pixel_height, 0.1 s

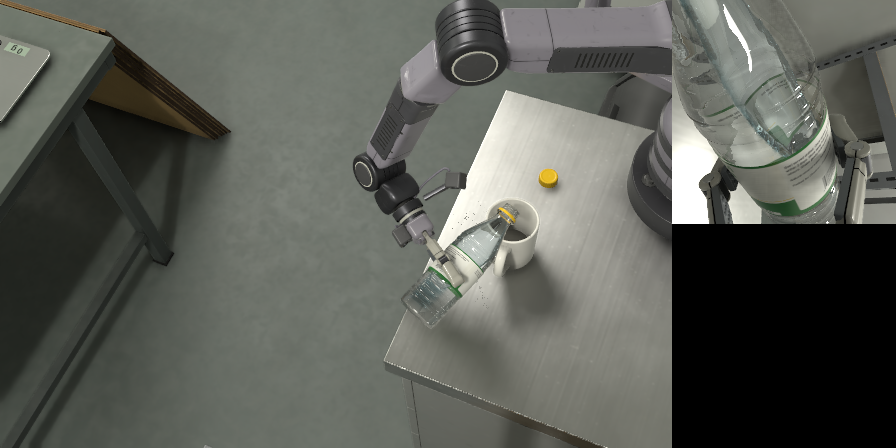R 29 1133 546, 49 29 -82, 2 -94 -33, 58. Camera 1230, -11 86 50, 99 12 0

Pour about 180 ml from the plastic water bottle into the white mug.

R452279100498500503495
